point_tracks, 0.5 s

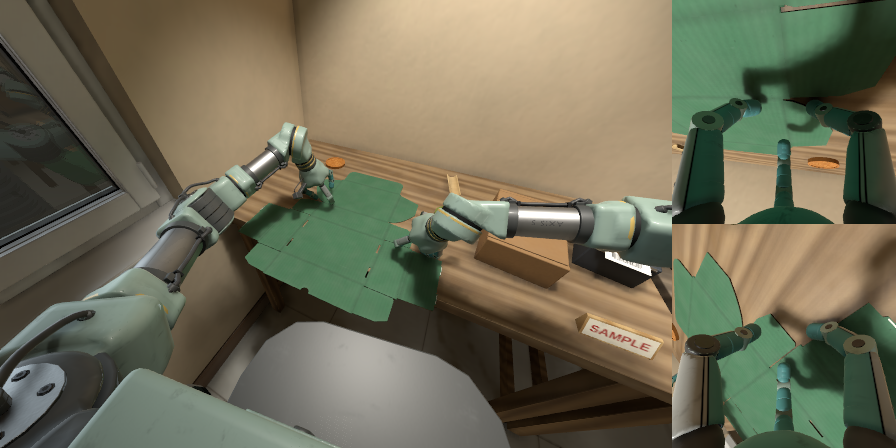R 215 46 619, -2 24 97, -28 93 -23, 59, tips 0 -38 146, 33 18 147, -32 18 147. L -36 -103 774, 32 47 83, -95 18 26, 59, tips 0 37 146, 32 -19 146, -33 -19 146. Base. Camera 495, 0 -71 -70
0: (431.6, 230.7, 0.502)
1: (415.6, 226.2, 0.628)
2: (409.8, 253.2, 0.609)
3: (0.000, -0.038, 0.146)
4: (0.033, 0.018, 0.147)
5: (-0.032, 0.018, 0.147)
10: (310.6, 170.1, 0.675)
11: (314.2, 195.5, 0.785)
12: (335.5, 190.7, 0.764)
13: (0.000, 0.037, 0.146)
14: (0.032, -0.019, 0.146)
15: (-0.033, -0.019, 0.146)
base: (0.000, 0.000, 0.000)

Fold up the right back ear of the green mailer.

0: (440.8, 221.5, 0.515)
1: (415.0, 219.8, 0.640)
2: (411.9, 246.4, 0.617)
4: (0.033, 0.019, 0.147)
10: (311.5, 167.2, 0.624)
11: (308.4, 195.3, 0.739)
12: (341.8, 191.1, 0.708)
13: (0.000, 0.059, 0.146)
14: (0.049, -0.028, 0.146)
15: (-0.048, -0.028, 0.146)
